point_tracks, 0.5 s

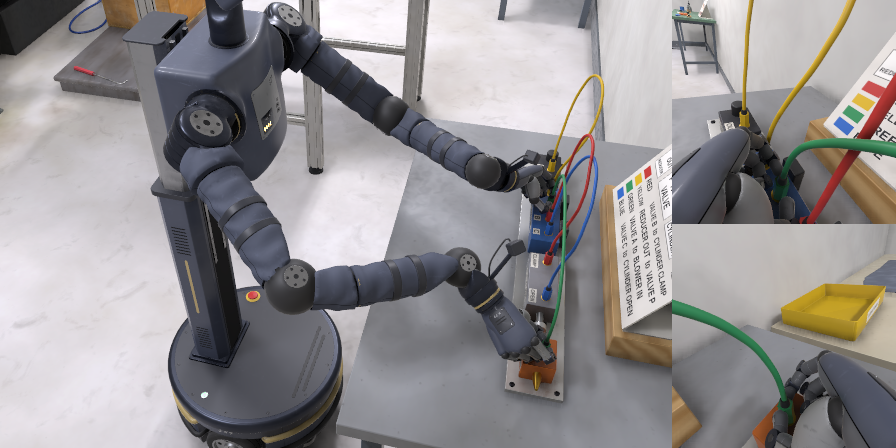R 387 230 1211, 72 50 49, 11 61 -78, 2, tips 21 34 106, 19 58 108, 7 45 62, -11 43 56, -22 42 50. L 491 -48 1499, 66 69 28, -43 66 -62, 13, tips 16 -26 106, 18 -64 107, 6 -43 74, -10 -41 66, -21 -39 59. Base. Camera 1057, -1 -74 -68
0: (508.6, 321.0, 1.152)
1: (545.0, 344.2, 1.220)
2: (549.5, 353.6, 1.202)
3: (0.021, 0.034, 0.106)
4: (0.019, 0.058, 0.108)
5: (0.007, 0.045, 0.062)
6: (-0.011, 0.043, 0.056)
7: (-0.022, 0.042, 0.050)
10: (521.3, 163.4, 1.466)
11: (550.9, 206.2, 1.489)
12: (554.1, 197.0, 1.510)
13: (0.016, -0.026, 0.106)
14: (0.018, -0.064, 0.107)
15: (0.006, -0.043, 0.074)
16: (-0.010, -0.041, 0.066)
17: (-0.021, -0.039, 0.059)
base: (0.000, 0.000, 0.000)

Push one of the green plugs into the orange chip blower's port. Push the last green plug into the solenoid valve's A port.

0: (508.7, 321.4, 1.152)
1: (545.2, 345.2, 1.219)
2: (549.2, 353.5, 1.203)
3: (0.020, 0.050, 0.097)
4: (0.022, 0.041, 0.097)
5: (0.007, 0.045, 0.061)
6: (-0.011, 0.044, 0.056)
7: (-0.021, 0.042, 0.051)
10: (522.5, 163.0, 1.468)
11: (552.2, 204.8, 1.493)
12: (554.7, 197.9, 1.508)
13: (0.018, -0.032, 0.106)
14: (0.018, -0.062, 0.108)
15: (0.006, -0.043, 0.075)
17: (-0.021, -0.039, 0.060)
